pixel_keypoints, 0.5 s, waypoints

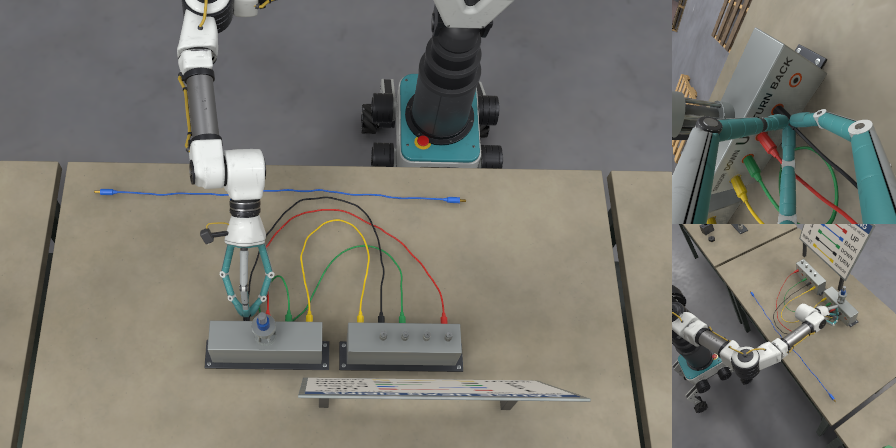R -178 176 1731, -1 96 27, -2 -27 96, 4, tips 0 -1 196, 7 10 199, -6 10 200. Base. Camera 1703, 2 -43 -90

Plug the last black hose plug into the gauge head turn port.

R410542504410629505411625502t500506498i485485493m514485493 B500500500
